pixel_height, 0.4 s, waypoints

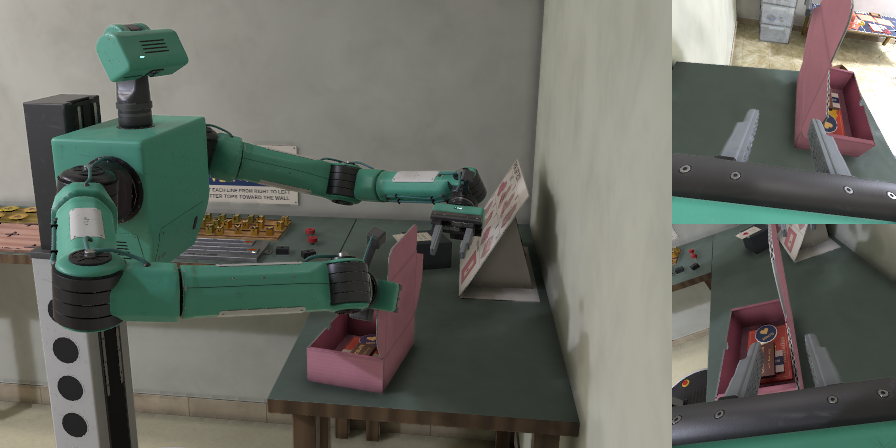R 71 519 1263, 29 45 84, 94 4 -35, 44. L 232 522 1536, -32 45 -83, -94 -2 35, 52. Base. Camera 714, 0 29 96, 100 1 0

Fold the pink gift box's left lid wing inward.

R381298184500500500500 L447249192 B500500500
